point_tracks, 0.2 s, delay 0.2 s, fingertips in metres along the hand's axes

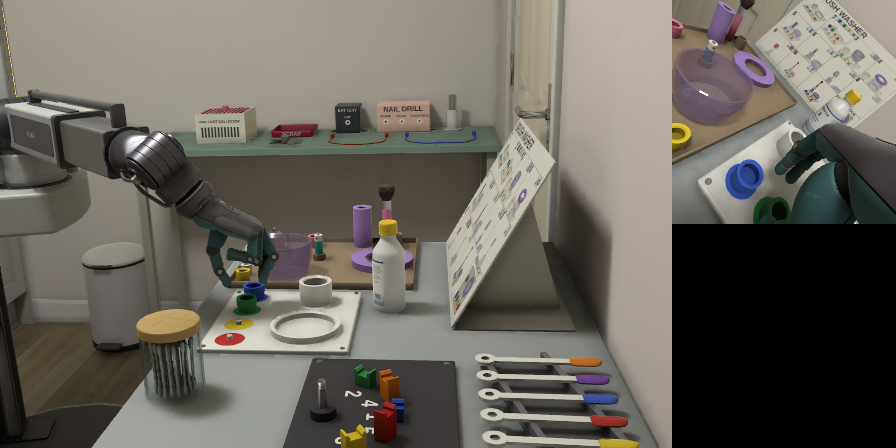R -146 83 1207, 7 96 26, 99 -11 13, 42, tips 15 19 122, 24 76 123, 6 76 123, -8 30 74, -18 31 65. Base. Camera 466, -4 -96 -28
0: (235.7, 201.9, 1.176)
1: (224.2, 277.2, 1.203)
2: (262.9, 272.7, 1.211)
3 thumb: (0.015, 0.019, 0.122)
4 index: (0.024, 0.076, 0.123)
5 middle: (0.006, 0.076, 0.123)
6 ring: (-0.008, 0.030, 0.074)
7 little: (-0.018, 0.031, 0.065)
base: (0.000, 0.000, 0.000)

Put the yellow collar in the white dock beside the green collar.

0: (235.0, 192.9, 1.212)
1: (223.8, 264.3, 1.248)
2: (260.2, 263.8, 1.238)
4 index: (0.024, 0.076, 0.122)
5 middle: (0.006, 0.075, 0.123)
6 ring: (-0.008, 0.031, 0.077)
7 little: (-0.018, 0.032, 0.070)
